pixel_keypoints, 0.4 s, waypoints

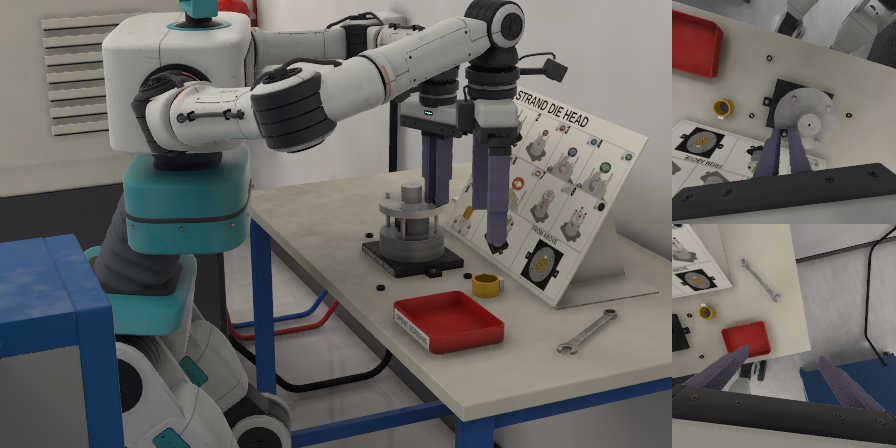R 205 -10 1504, 2 95 32, 2 32 -95, 128. L 174 -48 1931, 2 95 33, -71 -22 67, 14. Base. Camera 706, -2 -95 -32

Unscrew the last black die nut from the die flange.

R653358500 L600356500593457493604456507 B500500500
